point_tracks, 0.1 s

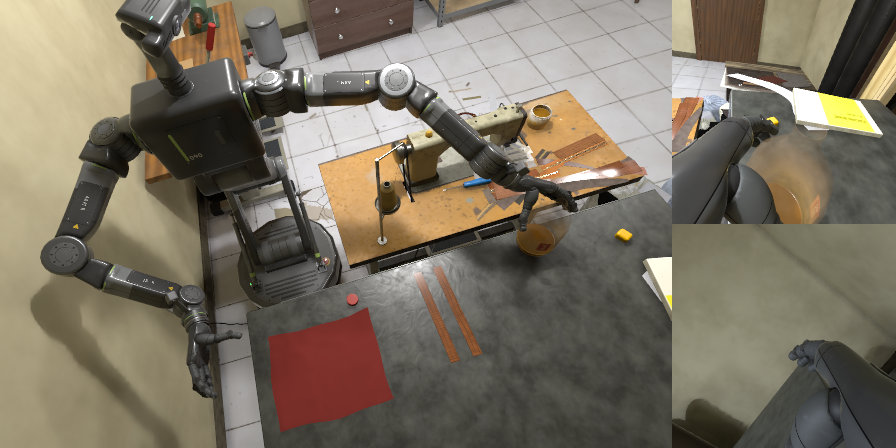R -262 331 869, 91 22 -35, -36 82 -44, 96, tips 15 -22 117, 21 115 118, 4 116 120, -13 117 116, -28 114 96. L 544 -11 942, 33 93 18, -94 35 -5, 96, tips 15 23 117, 21 -117 117, 4 -117 119, -12 -117 115, -28 -114 95. Camera 1039, -14 -49 -86
0: (185.0, 346.1, 0.911)
1: (236.1, 339.5, 0.895)
2: (211.6, 388.1, 0.844)
3: (0.015, -0.022, 0.117)
4: (0.021, 0.115, 0.118)
5: (0.004, 0.116, 0.120)
6: (-0.013, 0.117, 0.116)
7: (-0.028, 0.114, 0.096)
10: (536.5, 174.3, 0.921)
11: (527.0, 226.7, 0.940)
12: (568.3, 211.0, 0.945)
13: (0.015, 0.023, 0.117)
14: (0.021, -0.117, 0.117)
15: (0.004, -0.117, 0.119)
16: (-0.012, -0.117, 0.115)
17: (-0.028, -0.114, 0.095)

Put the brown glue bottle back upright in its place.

0: (185.0, 345.9, 0.911)
1: (236.0, 339.2, 0.895)
2: (211.5, 387.8, 0.844)
7: (-0.029, 0.114, 0.095)
10: (537.0, 164.5, 0.906)
11: (527.3, 217.9, 0.925)
12: (569.2, 202.0, 0.930)
13: (0.015, 0.024, 0.117)
15: (0.004, -0.116, 0.119)
16: (-0.012, -0.118, 0.115)
